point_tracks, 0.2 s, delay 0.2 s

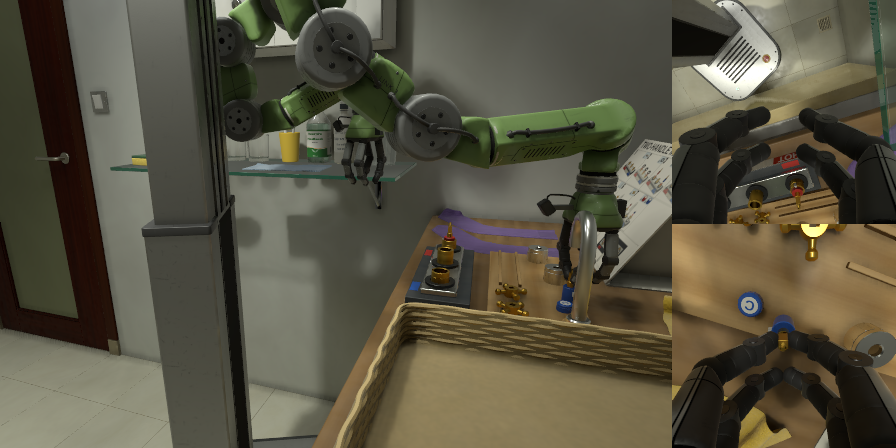R 437 89 741, 1 97 25, 1 -25 97, 5, tips 18 -11 147, 18 10 148, -18 6 147, -18 -9 147. L 69 -111 1011, 1 97 26, 64 -21 74, 24, tips 18 20 147, 18 -20 147, -18 -20 147, -18 20 147. Base. Camera 345, -1 -97 -26
0: (591.5, 207.3, 0.710)
1: (585.7, 276.0, 0.729)
2: (577.8, 270.8, 0.753)
3: (0.018, -0.011, 0.147)
4: (0.018, 0.010, 0.148)
5: (-0.018, 0.006, 0.147)
6: (-0.018, -0.009, 0.147)
10: (363.6, 126.2, 0.980)
11: (368.6, 176.0, 1.028)
12: (358.0, 178.3, 0.995)
13: (0.018, 0.020, 0.147)
14: (0.018, -0.020, 0.147)
15: (-0.018, -0.020, 0.147)
16: (-0.018, 0.020, 0.147)
base: (0.000, 0.000, 0.000)

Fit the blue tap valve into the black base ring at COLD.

0: (591.8, 196.7, 0.708)
1: (585.0, 265.4, 0.729)
2: (578.7, 261.5, 0.749)
3: (0.018, 0.007, 0.139)
4: (0.018, -0.014, 0.135)
5: (-0.018, -0.017, 0.134)
6: (-0.018, 0.014, 0.135)
10: (363.6, 126.2, 0.980)
11: (368.6, 176.0, 1.028)
12: (357.9, 178.3, 0.995)
